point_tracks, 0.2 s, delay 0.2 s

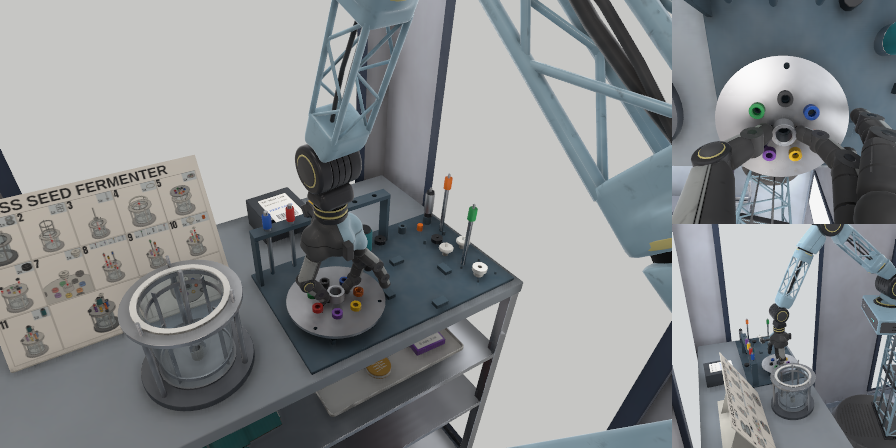R -1 127 896, 4 81 59, 87 -32 37, 26, tips 0 -26 175, 30 95 176, 0 24 177, -30 96 176. Camera 690, -1 -82 -58
0: (331.5, 239.6, 0.826)
1: (323.8, 292.3, 0.888)
2: (344.5, 283.6, 0.905)
3: (0.000, -0.026, 0.175)
4: (0.030, 0.095, 0.176)
5: (0.000, 0.024, 0.177)
6: (-0.030, 0.096, 0.176)

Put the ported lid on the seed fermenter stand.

0: (331.2, 229.3, 0.812)
1: (326.7, 282.1, 0.877)
2: (341.1, 276.1, 0.889)
3: (0.000, 0.007, 0.159)
4: (0.030, 0.096, 0.176)
5: (0.000, -0.026, 0.147)
6: (-0.030, 0.095, 0.176)
